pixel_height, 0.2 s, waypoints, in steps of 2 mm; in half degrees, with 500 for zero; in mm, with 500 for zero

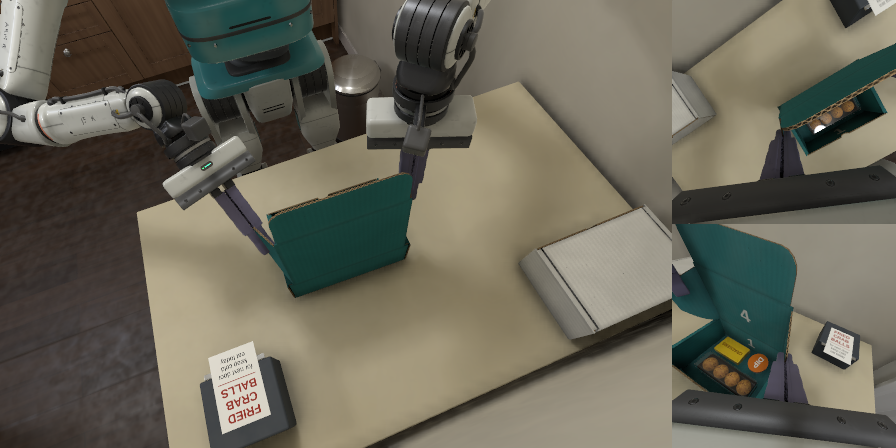R -146 522 221, 50 64 -58, -74 -4 -67, 2. L 90 486 296, 3 100 -9, -100 4 5, 2. Camera 1471, -5 90 44, 100 5 0

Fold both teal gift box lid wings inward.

R272239470494527494498 L399187491491472501498
